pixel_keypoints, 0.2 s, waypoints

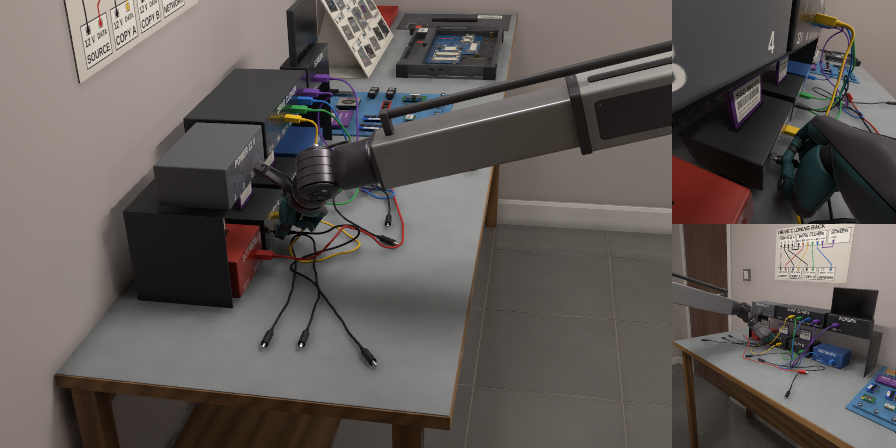R -104 20 1614, -44 76 47, 23 -41 88, 0, tips 14 44 102, 20 51 100, 7 32 70, -8 28 63, -17 31 56. Base. Camera 777, -4 -89 -46

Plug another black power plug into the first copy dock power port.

R471438501441519501444512501t507516489i503489492m500500500r500501500l500500502 B500500500
